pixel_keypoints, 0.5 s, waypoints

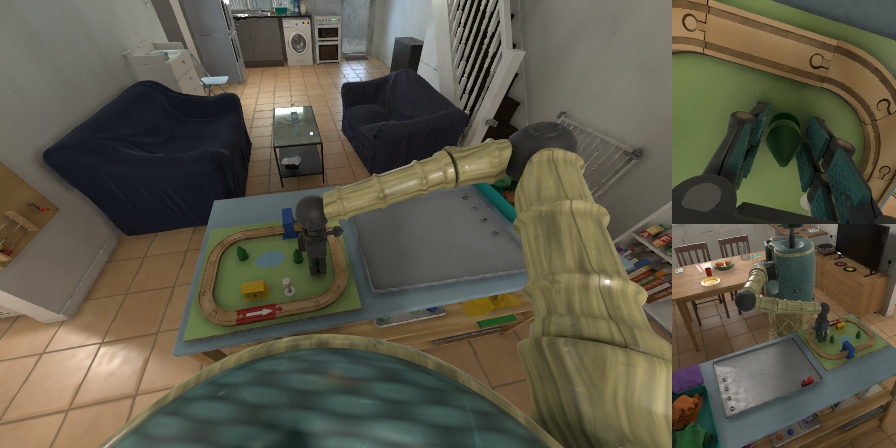R -61 127 723, -1 67 74, 16 73 -66, 41. Base. Camera 660, 0 -68 -74

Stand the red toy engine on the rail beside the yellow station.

R477510458478534470481562455 B500500500
